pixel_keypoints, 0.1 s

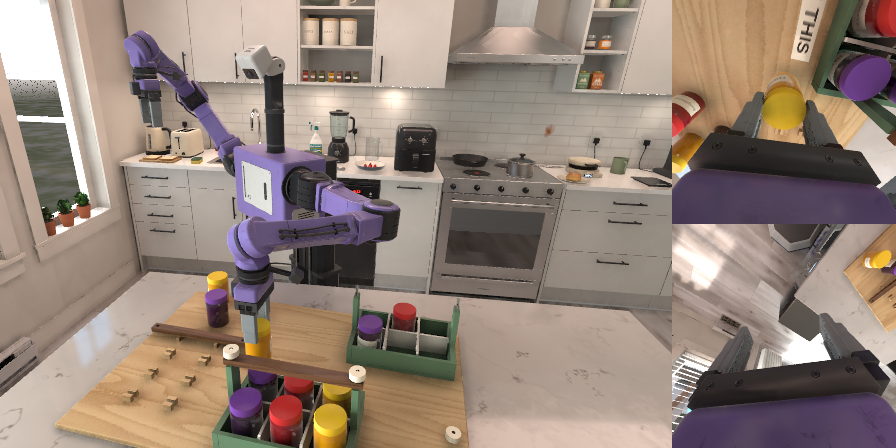R -572 -321 1240, -2 93 36, 63 29 -72, 94. L -169 224 857, -2 93 36, -22 35 -91, 55. Base. Camera 1564, 2 -93 -36

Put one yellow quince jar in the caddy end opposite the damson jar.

R312284501311342501323348501 L444561492440648498451623488 B500500500
